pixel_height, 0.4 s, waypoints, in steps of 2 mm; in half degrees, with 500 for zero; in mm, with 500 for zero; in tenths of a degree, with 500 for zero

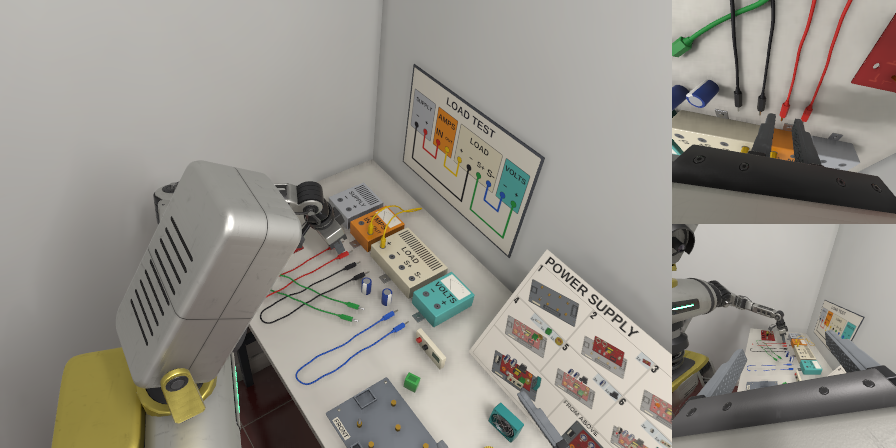R 193 691 306, -36 7 93, 84 -40 36, 110. L 3 1049 940, 29 94 18, -53 0 85, 24. Base. Camera 1961, 0 72 69, 100 0 0

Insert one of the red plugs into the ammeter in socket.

R485426635 L341253432500500500500 B500500500
